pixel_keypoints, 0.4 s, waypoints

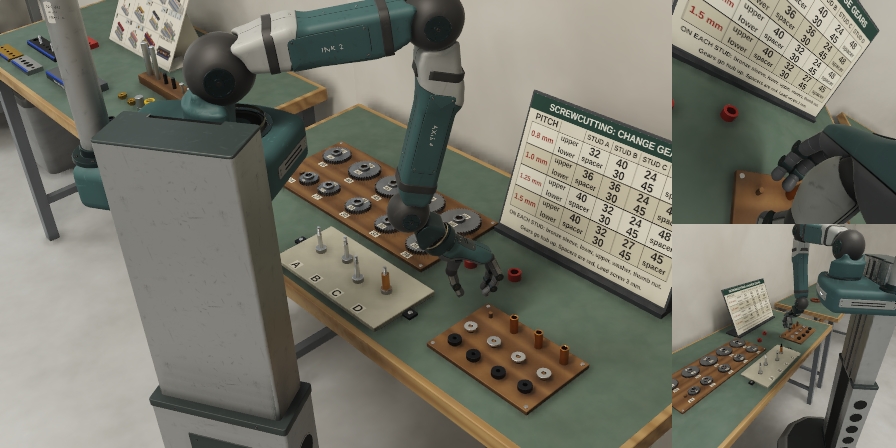R 261 123 1733, 11 82 56, 99 -14 1, 32, tips 15 23 124, 24 70 125, 6 71 125. Base. Camera 1173, -9 -82 -56

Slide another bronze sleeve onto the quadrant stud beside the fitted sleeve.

R676550481661627484692624480t500500500i500500500m500500500
